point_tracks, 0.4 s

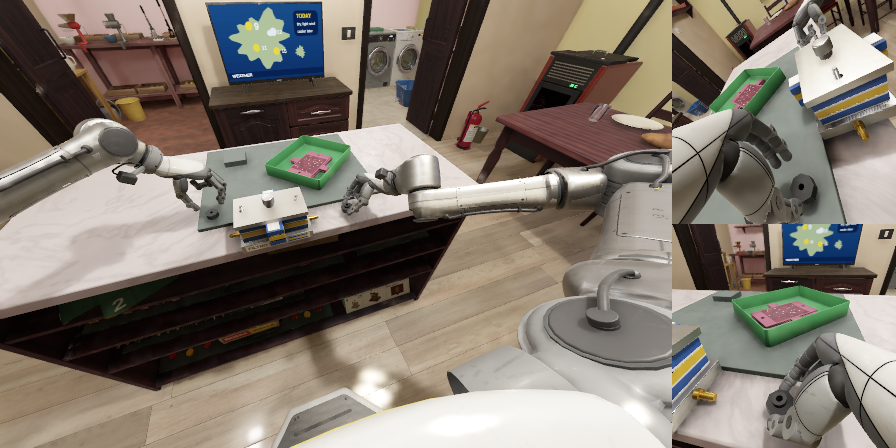R 36 -54 665, -56 67 49, -24 -70 68, 16, tips 15 28 134, 17 73 135, 7 48 69, -11 46 62. L -356 -59 622, 0 70 72, -80 43 -42, 45, tips 14 -20 134, 25 -81 135, 6 -82 135, -11 -43 72. Base. Head -19 46. Camera 471, 0 -70 -72
0: (373.3, 173.5, 0.607)
1: (348.9, 208.7, 0.653)
2: (345.5, 200.9, 0.678)
3: (0.015, 0.028, 0.134)
4: (0.017, 0.073, 0.135)
5: (0.007, 0.048, 0.069)
6: (-0.011, 0.046, 0.062)
10: (186.2, 163.3, 0.536)
11: (194.3, 206.3, 0.608)
12: (218.7, 197.1, 0.636)
13: (0.014, -0.020, 0.134)
14: (0.025, -0.081, 0.135)
15: (0.006, -0.082, 0.135)
16: (-0.011, -0.043, 0.072)
base: (0.000, 0.000, 0.000)
head: (-0.325, 0.798)

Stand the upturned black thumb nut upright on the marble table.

0: (372.1, 168.1, 0.608)
1: (347.8, 202.3, 0.662)
2: (345.9, 198.0, 0.675)
3: (0.015, 0.038, 0.132)
4: (0.018, 0.065, 0.133)
5: (0.007, 0.048, 0.068)
6: (-0.011, 0.046, 0.061)
10: (186.2, 163.4, 0.536)
11: (194.4, 206.3, 0.609)
12: (218.7, 197.2, 0.636)
16: (-0.011, -0.044, 0.071)
head: (-0.324, 0.798)
